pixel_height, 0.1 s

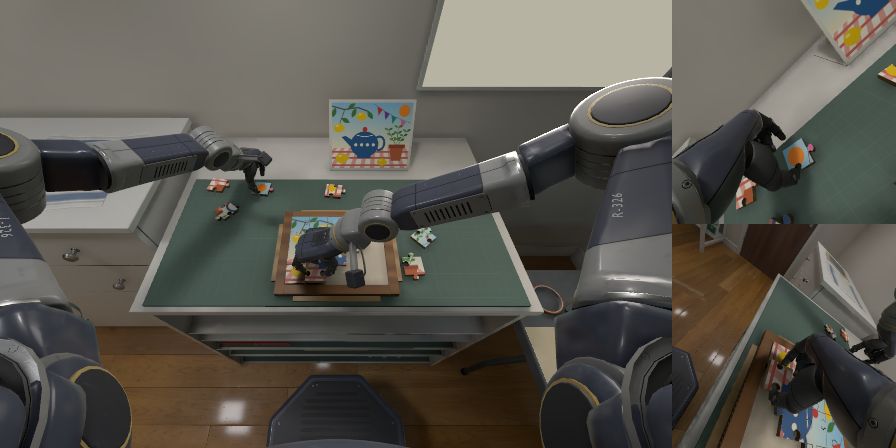R -47 558 272, -3 100 0, -99 -3 14, 26, tips 15 18 125, 15 75 125, 6 43 69, -10 41 61, -21 40 55. L -225 558 559, 0 100 2, -15 2 -99, 32, tips 15 -14 124, 15 -80 126, 6 -43 74, -10 -41 66, -22 -39 59. Base. Head 0 54. Camera 607, 0 81 59, 100 0 0

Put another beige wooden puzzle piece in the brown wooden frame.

R314269048500499500485t500505499i500496499m500500500r500500500l500500500 L258182039500500500501t500500500i500500500m500500500r500500500l500500499 B500500500
